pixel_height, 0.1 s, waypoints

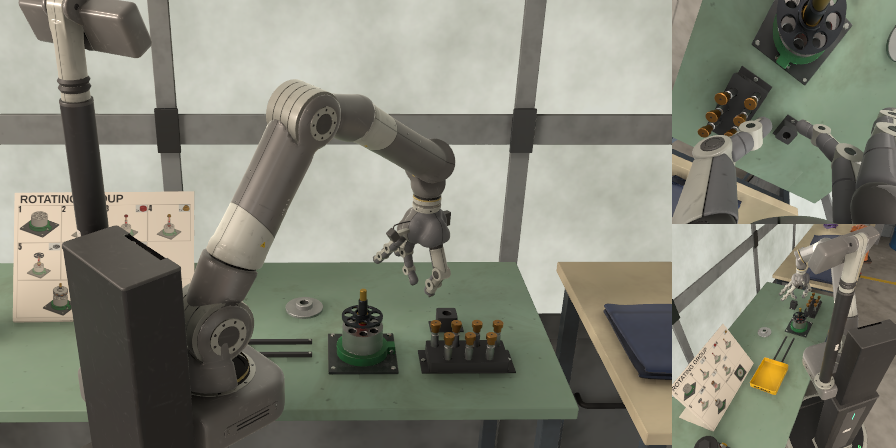R 194 930 1635, -1 100 0, -56 0 83, 32, tips 0 -29 176, 30 121 160, 0 27 178, -30 122 159. Camera 1088, 0 44 90, 100 -1 0

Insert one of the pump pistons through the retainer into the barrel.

R443284148501493499499t500500500i500504497m500500500r500502498
